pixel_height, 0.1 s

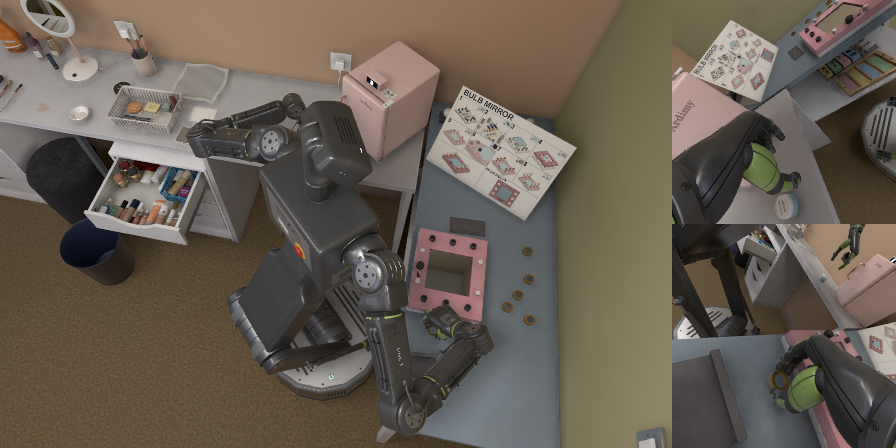R 294 1408 427, -2 100 3, -55 -4 84, 27, tips 16 23 124, 24 64 125, 6 65 125, -10 40 60, -21 40 54. L -30 1303 1019, 0 100 0, -99 0 10, 37, tips 15 -12 124, 15 -82 125, 6 -44 74, -9 -41 66, -21 -39 60. Base. Camera 1441, 0 87 49, 100 0 0

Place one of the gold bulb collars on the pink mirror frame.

R436321068500500500485t500513497i499493498m500494498r500501497l500500499 L326151138t500500500m500500500r500500500l500500500 B500500500
